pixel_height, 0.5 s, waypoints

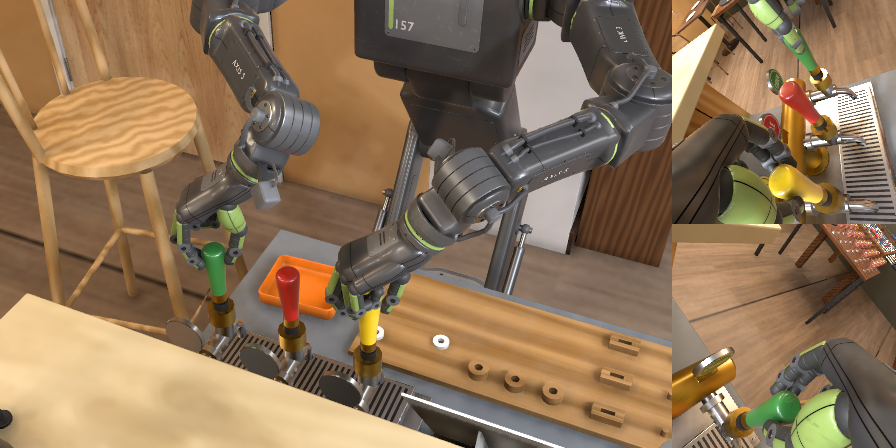R -173 736 801, 0 100 0, -100 0 0, 22, tips 16 28 124, 24 65 125, 6 67 125, -10 40 64, -21 40 57. L 27 737 710, 0 100 1, 100 0 2, 22, tips 15 -29 124, 24 -67 125, 6 -65 124, -10 -40 64, -22 -40 58. Base. Camera 985, -1 65 76, 100 2 0

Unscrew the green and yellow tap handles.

R213255249500499500485t501522493i498489497m500490496r500500496l500500496 L367303249499500501485t502479493i498512497m500509497r500500494l501499496 B500500500
